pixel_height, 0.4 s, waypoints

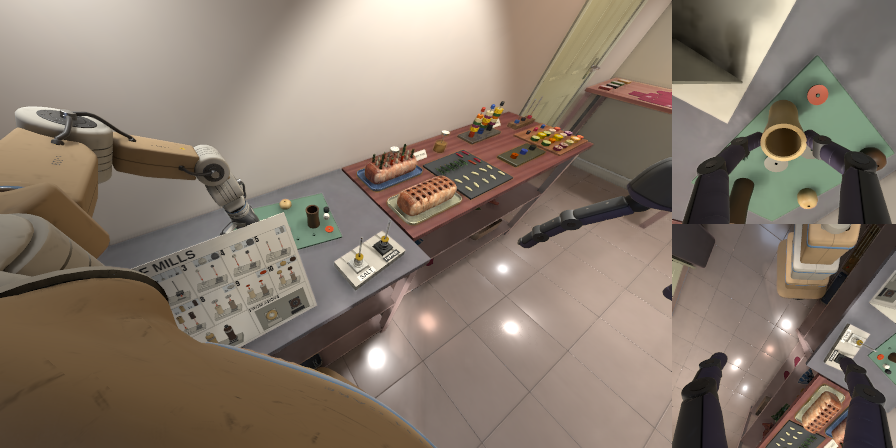R 325 239 148, 0 100 0, -87 0 50, 126, tips 0 -74 146, 0 74 147. L -262 588 461, 5 99 13, -92 0 40, 42, tips 0 29 146, 0 -30 146. Base. Head 30 48. Camera 678, 0 75 67, 100 0 0

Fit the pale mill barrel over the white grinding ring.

R598262439500500500500 L252226144500498500486t500483495i500524492 B500500500
